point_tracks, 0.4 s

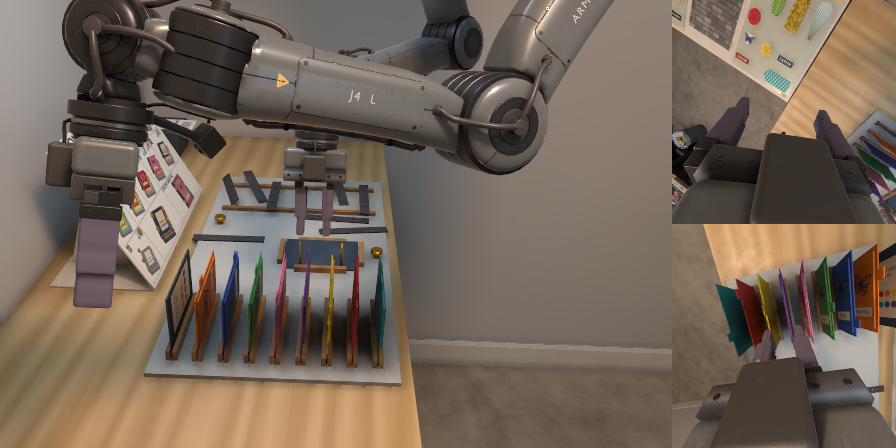R -35 5 1001, -4 99 16, -100 -5 2, 29. L -212 47 563, -14 98 13, -31 -17 93, 94. Base. Camera 1496, 4 -88 -48
0: (315.5, 149.5, 0.982)
1: (328.1, 226.9, 1.000)
2: (296.9, 225.4, 1.001)
10: (107.6, 140.3, 0.548)
11: (97.5, 261.2, 0.617)
12: (92.3, 293.1, 0.510)
base: (0.000, 0.000, 0.000)

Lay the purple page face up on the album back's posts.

0: (314.0, 173.8, 0.987)
1: (326.8, 250.4, 1.005)
2: (295.7, 249.1, 1.005)
10: (107.9, 140.4, 0.548)
11: (97.8, 261.1, 0.617)
12: (92.7, 293.1, 0.510)
